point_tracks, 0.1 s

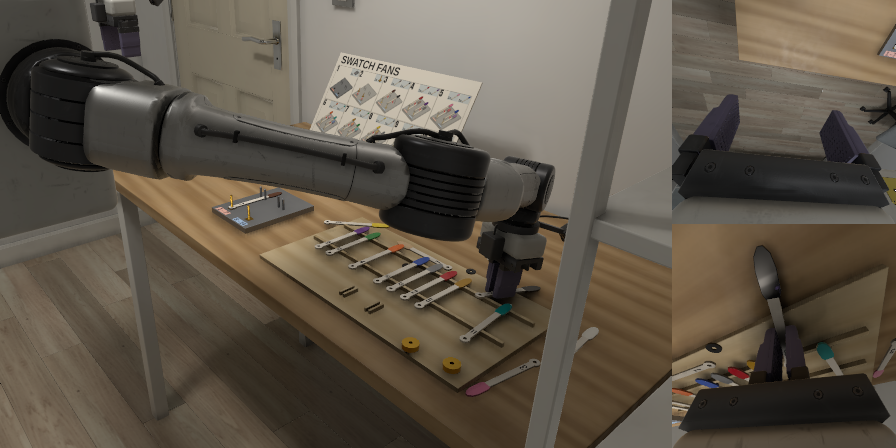R 263 101 966, -11 93 35, 41 36 -84, 9. L -462 -380 1305, 0 90 44, 63 35 -70, 94. Base. Camera 538, 0 -90 -44
0: (516.0, 215.8, 0.924)
1: (494.4, 282.0, 0.978)
2: (505.9, 290.2, 0.954)
10: (111.8, -12.9, 1.252)
11: (130.9, 50.5, 1.265)
12: (110.9, 43.0, 1.345)
base: (0.000, 0.000, 0.000)

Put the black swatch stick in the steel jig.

0: (516.3, 214.1, 0.922)
1: (496.3, 281.6, 0.973)
2: (504.3, 287.3, 0.956)
